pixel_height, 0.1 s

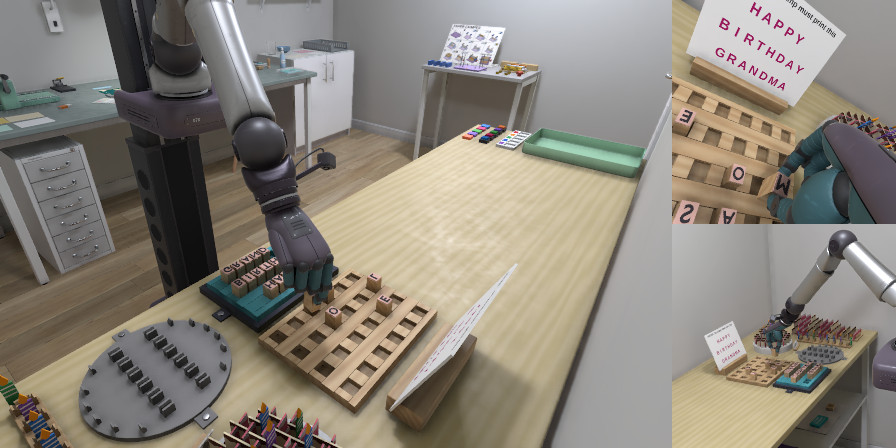R -29 409 483, 0 100 1, 58 1 -82, 5, tips 15 34 124, 16 64 125, 6 44 64, -10 41 57, -22 41 52. Camera 503, 1 51 86, 100 -2 0

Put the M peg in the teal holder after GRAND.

R304279095500543501495t505537480i507461479m500501500r500500500l500500500
